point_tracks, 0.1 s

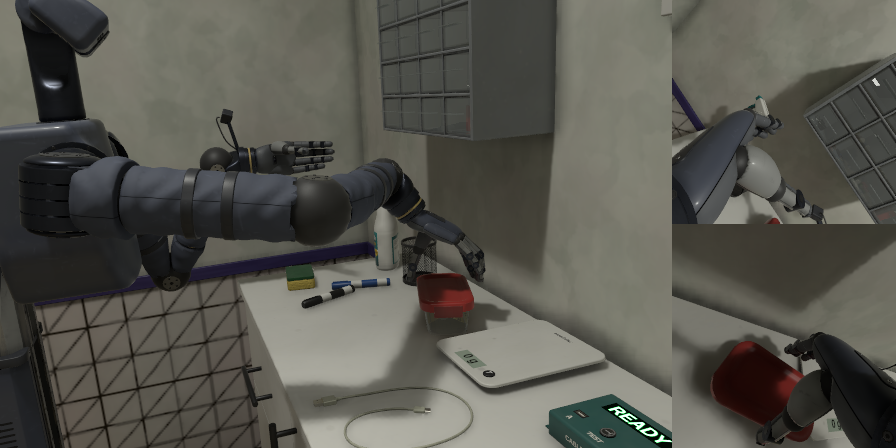R 205 96 1079, 8 97 24, 99 -5 -10, 96, tips 15 -15 121, 20 105 124, 4 110 124, -13 110 120, -28 107 100. L -43 -165 1250, 90 1 -43, -42 20 -88, 96, tips 15 12 123, 21 -106 124, 4 -106 125, -13 -107 122, -28 -104 102. Camera 1300, -7 -97 -23
0: (440.8, 212.2, 1.051)
1: (412.1, 274.8, 1.085)
2: (473.8, 272.0, 1.074)
3: (0.015, -0.015, 0.121)
4: (0.020, 0.105, 0.124)
5: (0.004, 0.110, 0.124)
6: (-0.013, 0.110, 0.120)
7: (-0.028, 0.107, 0.100)
10: (269.0, 150.6, 1.302)
11: (302.9, 150.4, 1.199)
12: (326.9, 146.1, 1.301)
13: (0.015, 0.012, 0.123)
14: (0.021, -0.106, 0.124)
15: (0.004, -0.106, 0.125)
16: (-0.013, -0.107, 0.122)
17: (-0.028, -0.104, 0.102)

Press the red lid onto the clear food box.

0: (440.4, 210.6, 1.051)
1: (411.5, 273.3, 1.085)
2: (473.2, 270.7, 1.073)
4: (0.021, 0.109, 0.122)
5: (0.004, 0.110, 0.123)
10: (269.0, 150.6, 1.302)
11: (302.9, 150.4, 1.199)
12: (326.8, 146.1, 1.302)
